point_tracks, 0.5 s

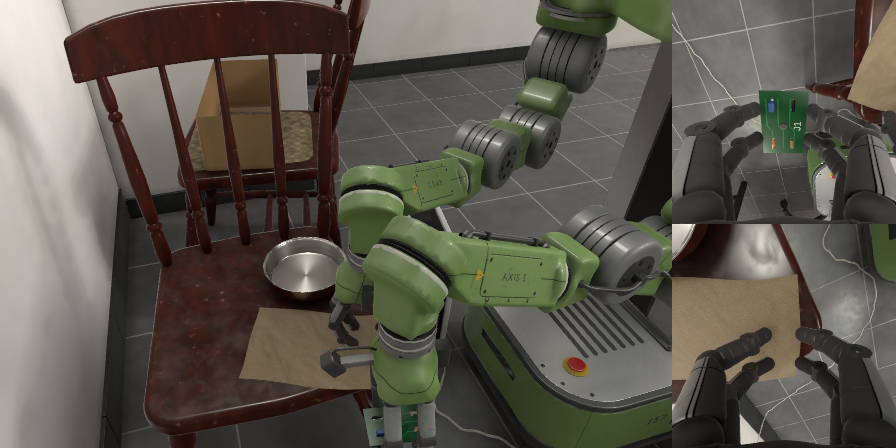R 48 169 818, 1 79 61, 100 5 -8, 24, tips 18 -20 146, 18 20 145, -18 20 145, -18 -19 145. L 75 238 643, 1 80 60, -11 -60 79, 46, tips 18 30 147, 18 -32 146, -18 -31 146, -18 31 146. Camera 1100, -1 -80 -60
0: (367.8, 275.5, 0.745)
1: (351.7, 331.6, 0.819)
2: (380.0, 333.5, 0.816)
3: (0.018, -0.020, 0.146)
4: (0.018, 0.020, 0.145)
5: (-0.018, 0.020, 0.145)
6: (-0.018, -0.019, 0.145)
10: (403.3, 355.2, 0.571)
11: (391.6, 396.0, 0.669)
12: (402.7, 444.4, 0.617)
13: (0.018, 0.030, 0.147)
14: (0.018, -0.032, 0.146)
15: (-0.018, -0.031, 0.146)
16: (-0.018, 0.031, 0.146)

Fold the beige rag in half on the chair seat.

0: (368.5, 282.7, 0.755)
1: (353.9, 338.0, 0.829)
2: (378.1, 339.6, 0.826)
3: (0.018, -0.020, 0.147)
4: (0.018, 0.020, 0.147)
5: (-0.018, 0.020, 0.147)
6: (-0.018, -0.020, 0.147)
10: (403.2, 355.2, 0.571)
11: (392.7, 401.0, 0.663)
12: (401.3, 438.7, 0.623)
13: (0.018, 0.025, 0.145)
14: (0.018, -0.023, 0.145)
15: (-0.018, -0.023, 0.145)
16: (-0.018, 0.023, 0.145)
